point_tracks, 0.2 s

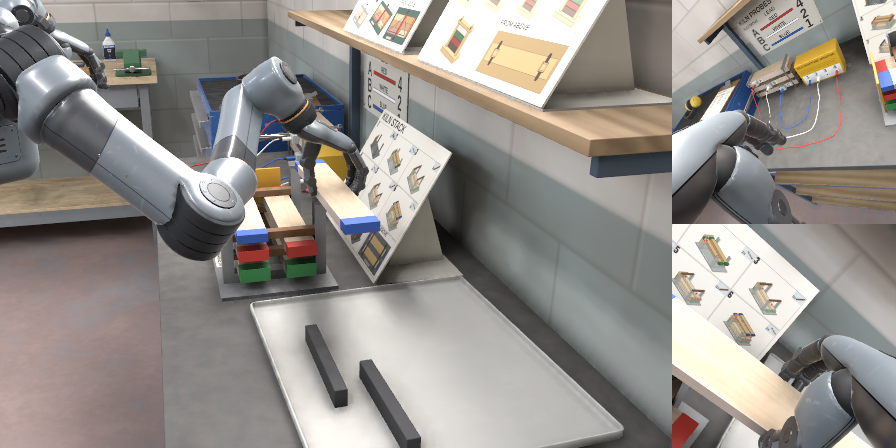R -8 -68 1295, 1 94 35, 96 -10 25, 51, tips 17 13 124, 27 81 125, 6 82 124, -16 82 121. L -586 -315 1631, 0 93 36, -67 26 -69, 96, tips 17 13 122, 29 -106 123, 6 -107 125, -18 -107 121. Camera 625, 0 -93 -36
0: (329.7, 120.4, 1.253)
1: (311.4, 187.5, 1.286)
2: (349.4, 183.9, 1.304)
3: (0.017, 0.013, 0.124)
4: (0.027, 0.081, 0.125)
5: (0.006, 0.082, 0.124)
6: (-0.016, 0.082, 0.121)
10: (71.4, 31.1, 1.588)
11: (54.3, 88.6, 1.591)
12: (101.2, 82.0, 1.671)
13: (0.017, 0.013, 0.122)
14: (0.029, -0.106, 0.123)
15: (0.006, -0.107, 0.125)
16: (-0.018, -0.107, 0.121)

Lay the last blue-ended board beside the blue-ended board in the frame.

0: (317.4, 112.8, 1.298)
1: (303.5, 177.2, 1.334)
2: (332.7, 174.8, 1.348)
3: (0.021, 0.055, 0.110)
4: (0.025, 0.056, 0.120)
5: (0.006, 0.068, 0.122)
6: (-0.016, 0.076, 0.120)
10: (71.3, 31.1, 1.588)
11: (54.2, 88.7, 1.591)
12: (101.1, 82.0, 1.671)
